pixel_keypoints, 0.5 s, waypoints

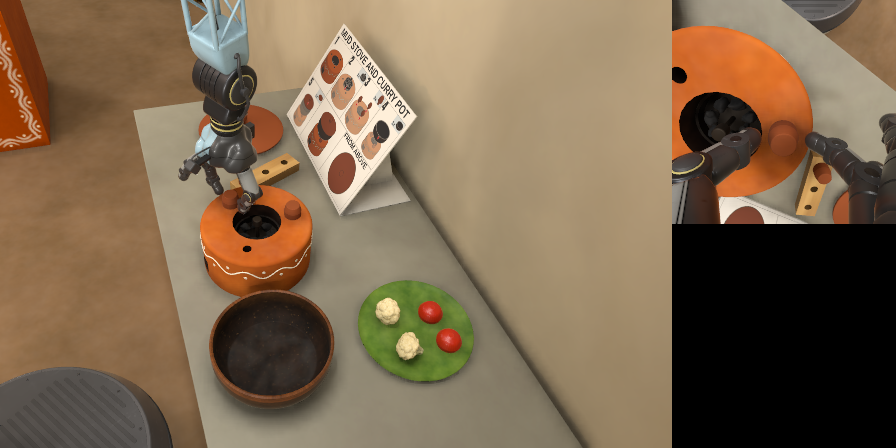R -220 -61 1115, -11 66 74, -77 -53 36, 49, tips 0 -38 176, 30 109 169, 0 35 178, -30 109 169. Base. Camera 923, 9 -68 -73

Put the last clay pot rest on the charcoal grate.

R392375489407457488382429491t500499500i500515489m500501500r500515488 B500500500
